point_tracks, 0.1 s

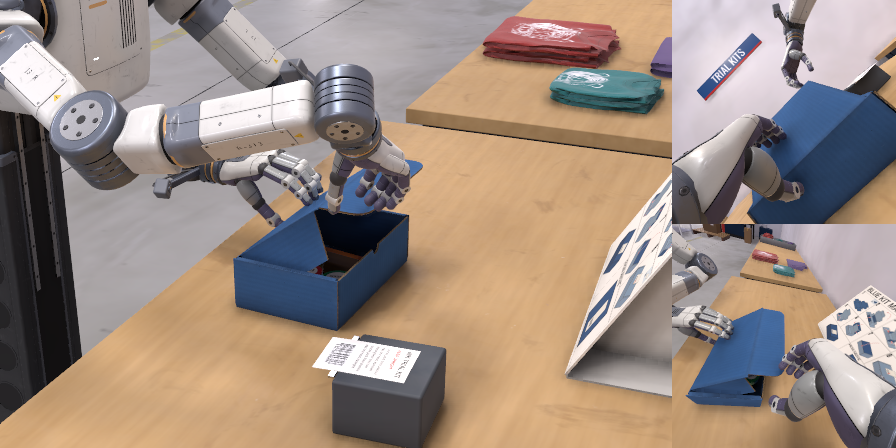R 19 -34 1454, -27 73 62, 70 -30 65, 42, tips 15 19 124, 22 75 125, 4 75 125, -12 76 122, -28 78 109. L -64 -20 1703, 70 71 -5, -46 51 73, 71, tips 15 -4 124, 21 -89 126, 4 -90 125, -13 -90 122, -27 -92 108. Base. Camera 1571, 0 -91 -41
0: (376.6, 125.1, 1.379)
1: (333.4, 203.8, 1.434)
2: (365.6, 190.5, 1.474)
3: (0.015, 0.019, 0.124)
4: (0.022, 0.075, 0.125)
5: (0.004, 0.075, 0.125)
6: (-0.012, 0.076, 0.122)
7: (-0.028, 0.078, 0.109)
10: (238.7, 154.9, 1.709)
11: (280.5, 225.1, 1.736)
12: (306.3, 194.5, 1.670)
13: (0.015, -0.004, 0.124)
14: (0.021, -0.089, 0.126)
15: (0.004, -0.090, 0.125)
16: (-0.013, -0.090, 0.122)
17: (-0.027, -0.092, 0.108)
base: (0.000, 0.000, 0.000)

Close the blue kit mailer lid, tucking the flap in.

0: (387.1, 94.8, 1.437)
1: (356.4, 180.7, 1.479)
2: (382.0, 166.3, 1.524)
3: (0.015, 0.018, 0.124)
5: (0.004, 0.076, 0.125)
10: (239.1, 154.9, 1.709)
11: (280.8, 225.1, 1.736)
12: (306.5, 194.6, 1.670)
13: (0.015, -0.003, 0.124)
14: (0.021, -0.089, 0.125)
